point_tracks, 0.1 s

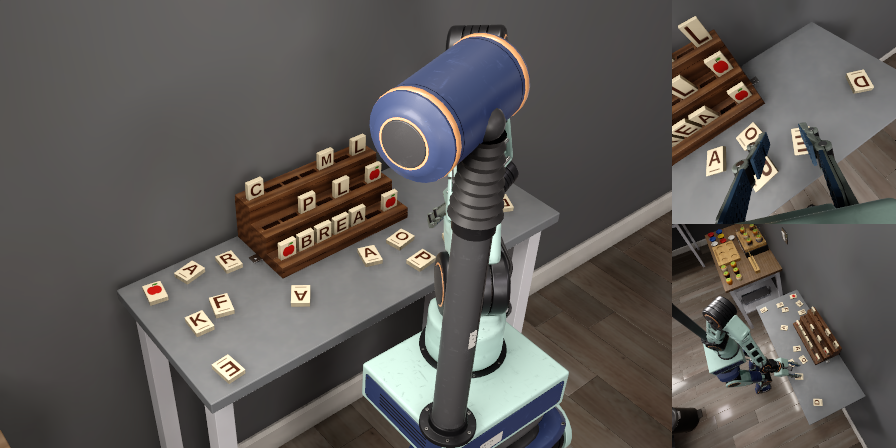R 244 -13 1887, -20 27 94, 96 -15 25, 53. Base. Camera 1245, 0 -78 -62
0: (465.0, 201.2, 1.774)
1: (430.6, 219.5, 1.878)
2: (461.3, 214.8, 1.896)
base: (0.000, 0.000, 0.000)

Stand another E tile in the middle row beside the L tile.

0: (470.7, 205.6, 1.783)
1: (440.3, 226.7, 1.890)
2: (471.8, 223.0, 1.902)
